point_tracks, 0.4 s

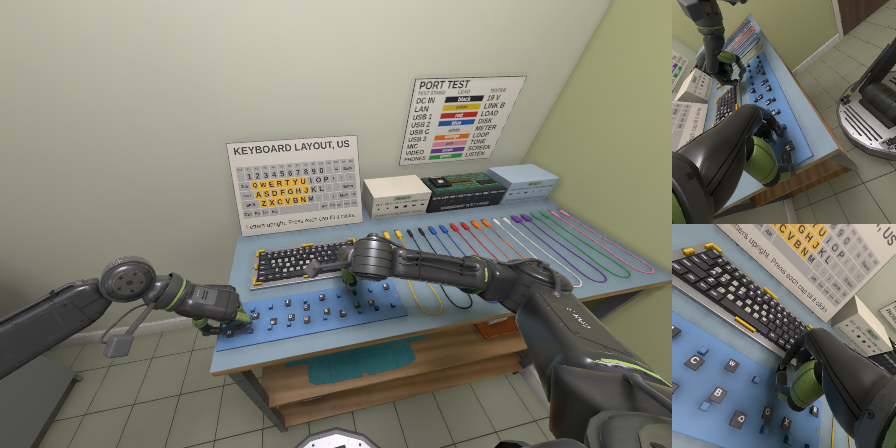R 28 146 587, 0 77 64, -19 -63 76, 4, tips 18 32 107, 18 58 109, 7 45 63, -10 42 56, -22 42 51. L -234 236 495, 0 78 63, -98 12 -15, 11, tips 17 -28 107, 18 -66 108, 6 -44 74, -10 -40 66, -21 -39 60. Base. Camera 516, 0 -77 -64
0: (347.1, 246.8, 0.510)
1: (346.7, 282.7, 0.577)
2: (344.7, 275.2, 0.596)
3: (0.018, 0.032, 0.107)
4: (0.018, 0.058, 0.109)
5: (0.007, 0.045, 0.063)
6: (-0.010, 0.042, 0.056)
7: (-0.022, 0.042, 0.051)
10: (209.8, 299.5, 0.419)
11: (221.3, 331.3, 0.492)
12: (236.3, 328.6, 0.497)
13: (0.017, -0.028, 0.107)
14: (0.018, -0.066, 0.108)
15: (0.006, -0.044, 0.074)
16: (-0.010, -0.040, 0.066)
17: (-0.021, -0.039, 0.060)
base: (0.000, 0.000, 0.000)

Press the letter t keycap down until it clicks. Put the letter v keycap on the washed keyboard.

0: (307.2, 236.3, 0.541)
1: (311.2, 270.8, 0.611)
2: (310.4, 265.1, 0.626)
3: (0.018, 0.039, 0.104)
4: (0.019, 0.051, 0.105)
6: (-0.011, 0.043, 0.056)
10: (209.8, 299.7, 0.419)
11: (221.3, 331.4, 0.492)
12: (236.5, 328.7, 0.497)
